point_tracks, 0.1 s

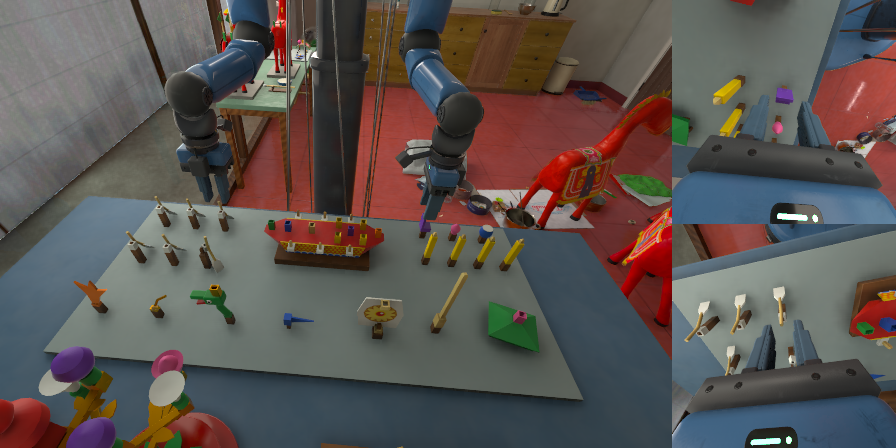R -273 -66 687, -4 75 66, 100 7 -2, 28. L 217 -38 701, -4 72 69, 8 -68 73, 42. Base. Camera 560, 4 -72 -69
0: (202.5, 146.2, 0.607)
1: (205.5, 193.6, 0.687)
2: (226.2, 195.1, 0.686)
10: (442.6, 162.2, 0.619)
11: (425.9, 198.3, 0.724)
12: (429.8, 215.3, 0.679)
base: (0.000, 0.000, 0.000)

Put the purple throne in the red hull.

0: (202.3, 146.3, 0.607)
1: (205.3, 193.7, 0.687)
2: (226.0, 195.2, 0.686)
10: (442.6, 164.7, 0.623)
11: (426.3, 200.0, 0.729)
12: (430.2, 217.1, 0.684)
